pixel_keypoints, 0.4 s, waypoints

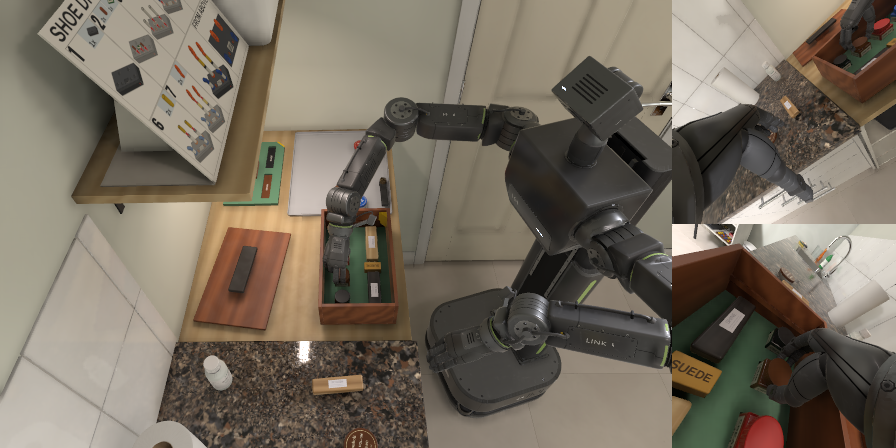R 16 132 1220, 2 66 76, -20 74 -64, 33, tips 13 18 104, 21 63 105, 5 63 105, -8 34 51, -18 33 46. L 245 269 927, 4 63 78, 100 -5 -1, 81, tips 13 10 103, 18 -89 104, 3 -90 105, -11 -90 102, -24 -88 86. Base. Camera 1088, -3 -63 -78

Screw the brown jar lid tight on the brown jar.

R506530500511565494500577508t501517495i498490498m500490497r500501497l500501498 L628654500641691500593694500 B500500500
